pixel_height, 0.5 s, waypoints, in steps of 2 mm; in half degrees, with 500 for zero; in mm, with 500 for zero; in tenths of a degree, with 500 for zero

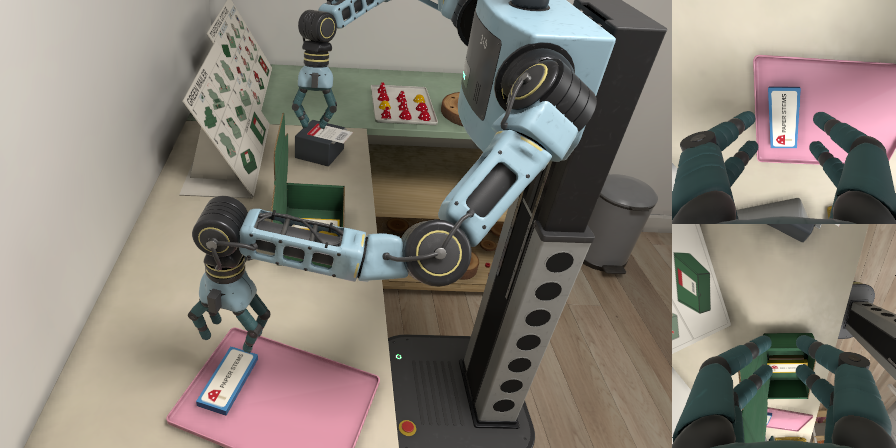R -25 594 1216, 0 98 -18, 100 0 -2, 25, tips 19 -21 131, 19 21 131, -19 21 131, -19 -21 131. L -141 691 614, 0 100 0, 95 0 -31, 59, tips 19 38 131, 19 -38 131, -19 -38 131, -19 38 131. Base. Camera 1558, 3 60 80, 100 -5 0

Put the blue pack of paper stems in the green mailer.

R313120482500500500499t500500500i500500500m500500500r500500500 L227374392500500500498t500499500i500501500m500501500r500499500 B500500500
